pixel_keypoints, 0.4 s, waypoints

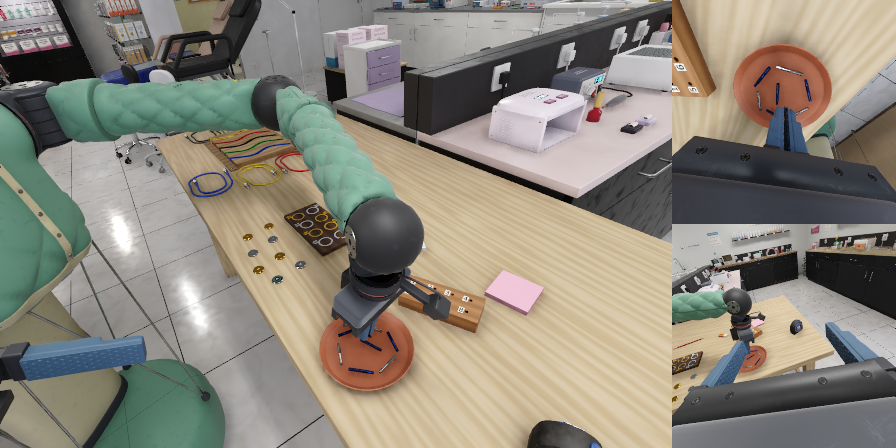R -141 125 214, 95 -6 31, 30 46 -84, 110. L 45 163 540, -5 72 69, -69 47 -54, 4. Camera 511, -10 -81 -57

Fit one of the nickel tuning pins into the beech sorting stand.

R084870501293680501237915501 L540530544550629498554615499
